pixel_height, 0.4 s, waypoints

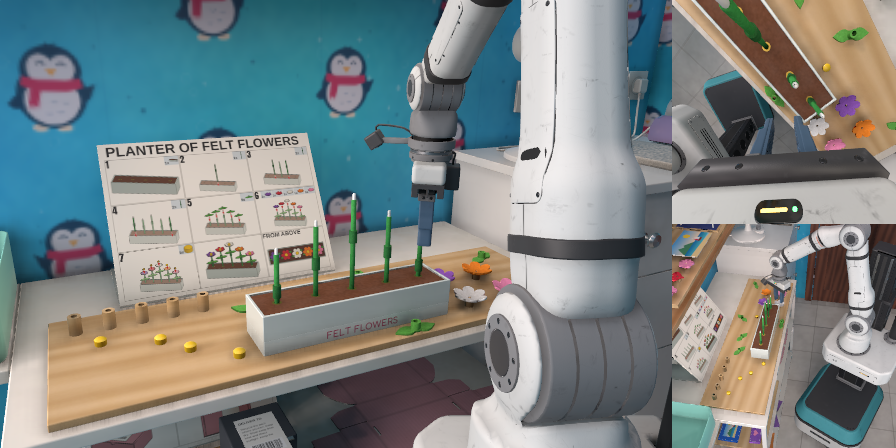R 144 286 829, -1 100 0, 18 0 98, 28. Base. Camera 454, 0 31 95, 100 -1 0

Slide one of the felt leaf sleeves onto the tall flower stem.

R423263127501552500500 B500500500
